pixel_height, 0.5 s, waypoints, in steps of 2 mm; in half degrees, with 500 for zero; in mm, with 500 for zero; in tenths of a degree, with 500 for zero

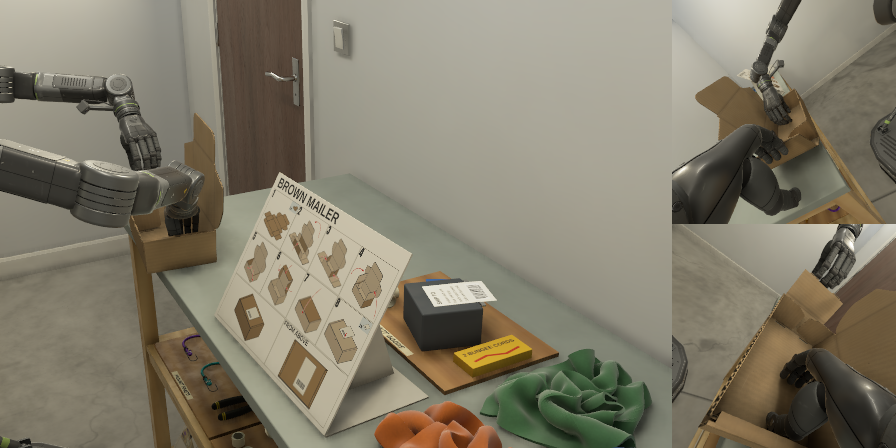R -358 734 1586, 0 100 1, -28 -1 96, 50, tips 16 14 124, 21 80 125, 4 79 125, -12 80 122, -28 82 109. L -497 639 1847, 11 97 -20, -48 23 85, 49, tips 15 -15 124, 21 -79 125, 4 -79 125, -12 -80 122, -28 -82 109. Base. Camera 1571, 0 39 92, 100 1 0

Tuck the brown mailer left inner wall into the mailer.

R176253413501499501485t497506501i500500500m501502500r500500500l500500500 L143169481500501500500t500500500i500500500m500500500r500500500l500500500 B500500500
